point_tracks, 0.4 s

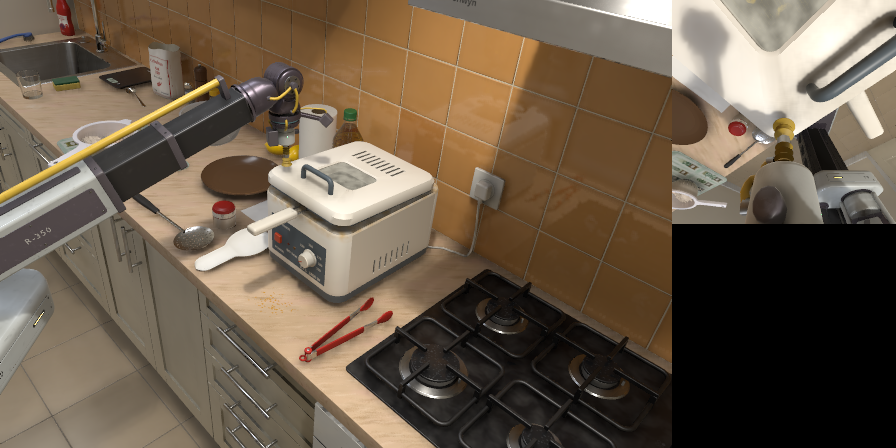R -112 -135 1279, -1 85 52, 29 50 -82, 40. Camera 875, 5 -83 -56
0: (283.8, 113.2, 1.216)
1: (283.0, 158.1, 1.303)
2: (288.7, 169.1, 1.255)

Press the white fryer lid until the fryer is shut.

0: (286.4, 126.9, 1.223)
1: (283.4, 168.9, 1.314)
2: (288.9, 181.6, 1.267)
